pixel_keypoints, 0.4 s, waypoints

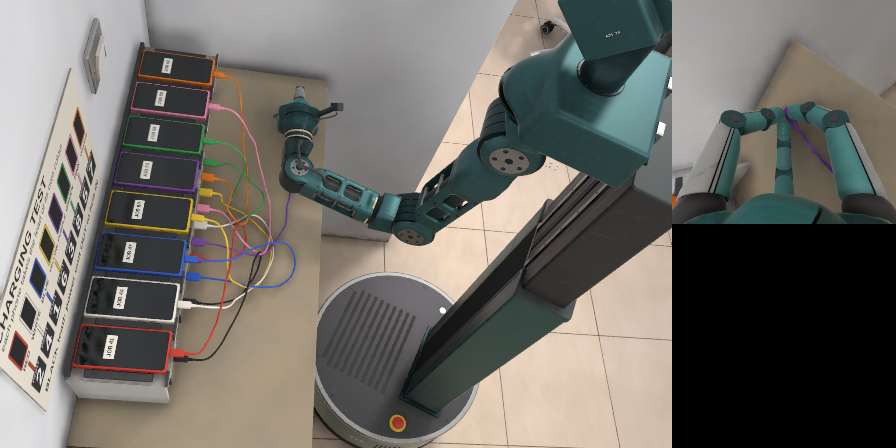R -91 -278 1495, -8 -49 87, -15 87 48, 7, tips 0 -9 149, 12 7 151, -12 7 151. Base. Camera 1228, 17 -47 -87

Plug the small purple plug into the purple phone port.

R466343476463308478463321476t500500499i493495496m507495496 B500500500
